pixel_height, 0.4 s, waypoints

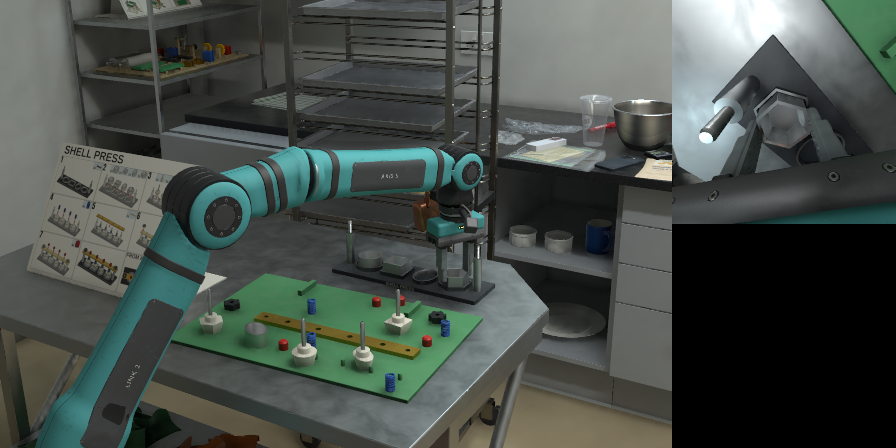R 220 758 1747, 0 100 0, -89 0 -45, 49. Camera 799, -1 35 94, 100 3 0

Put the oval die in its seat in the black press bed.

R454271043500500500515
